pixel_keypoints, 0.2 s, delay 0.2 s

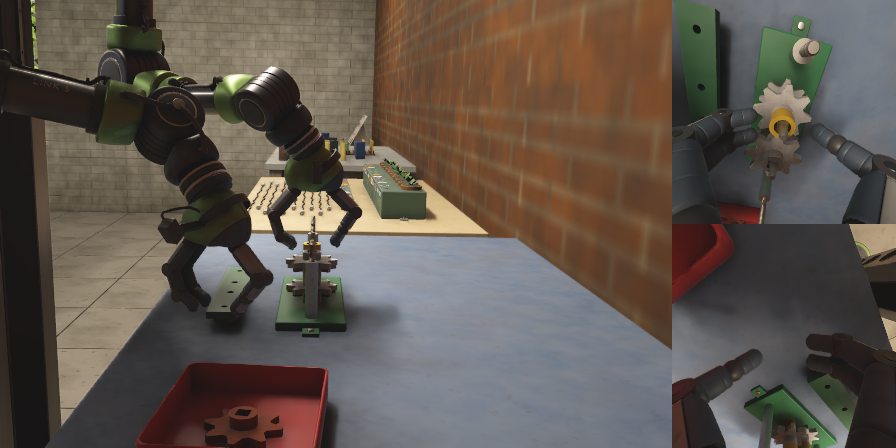R -145 108 837, -2 98 19, -88 -11 46, 42, tips 0 -30 129, 12 29 131, -12 29 131. L -36 33 1066, -2 98 19, 99 -1 16, 53, tips 0 35 133, 12 -34 134, -12 -34 134. Base. Camera 320, 2 -98 -18

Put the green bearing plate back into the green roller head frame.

R380487500404636499361623501t500499500i500500500m500500500 L463371487488487487438488487t500500500i500500500m500500500 B500500500
